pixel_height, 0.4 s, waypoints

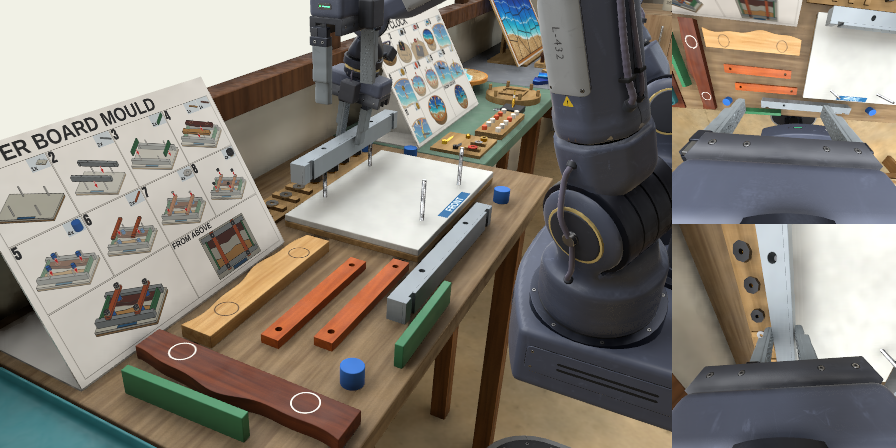R 28 393 1159, -14 99 9, 85 17 -50, 30. L 15 219 854, 0 100 0, 50 0 86, 110. Base. Camera 515, 0 45 89, 100 0 0

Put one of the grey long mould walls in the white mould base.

R349159070500500500470 B500500500
